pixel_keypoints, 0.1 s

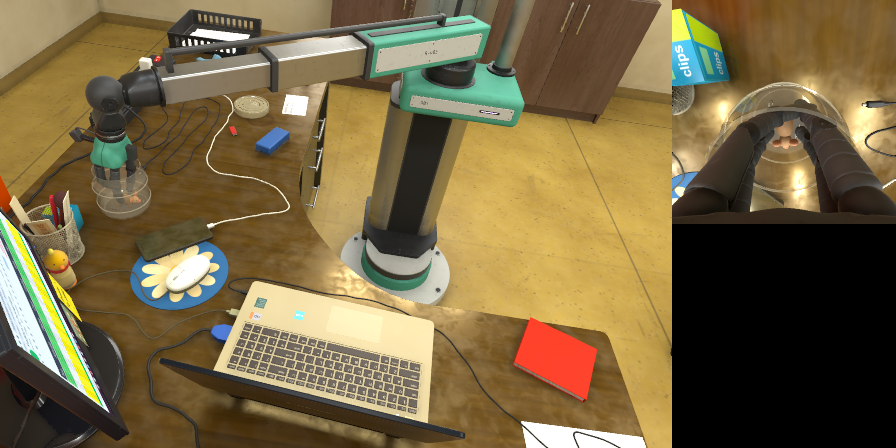R -512 -84 1097, -23 70 68, 15 -67 73, 0, tips 18 12 140, 18 20 157, -18 22 155, -18 -21 155. Camera 1536, 9 -73 -68

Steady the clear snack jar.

R278391509t500503498i500489498m500501500r500499500
